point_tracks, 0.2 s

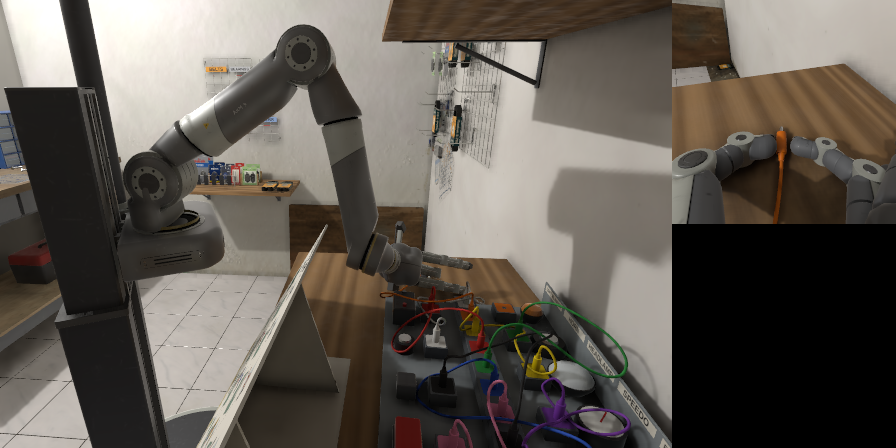R 220 130 1011, 56 26 78, 81 4 -59, 14, tips 0 -20 158, 30 125 157, 0 17 160, -30 125 157. Base. Camera 1336, 0 -94 -34
0: (398.8, 264.0, 0.916)
1: (412.4, 271.4, 1.021)
2: (424.5, 272.8, 1.001)
3: (0.000, -0.020, 0.158)
4: (0.030, 0.125, 0.157)
5: (0.000, 0.017, 0.160)
6: (-0.030, 0.125, 0.157)
base: (0.000, 0.000, 0.000)

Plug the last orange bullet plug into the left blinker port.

0: (398.8, 265.4, 0.919)
1: (414.2, 272.8, 1.020)
2: (423.5, 273.8, 1.004)
3: (0.000, -0.016, 0.158)
5: (0.000, 0.012, 0.160)
